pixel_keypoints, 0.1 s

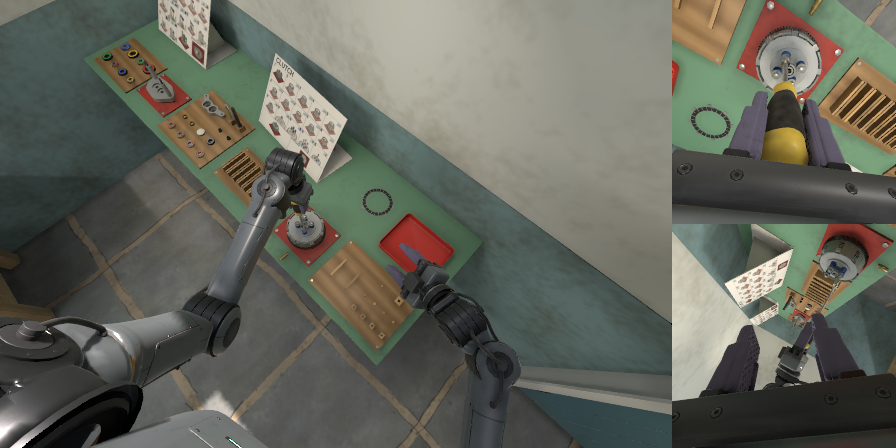R 153 84 730, -38 -48 79, -44 84 30, 52. L -111 -53 883, 2 38 92, -91 -37 18, 32. Base. Head 31 67. Camera 1837, 0 -39 -92

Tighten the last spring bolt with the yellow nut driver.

R594600500570533500555568500 L455441499457472495464470505 B500500500 E499500
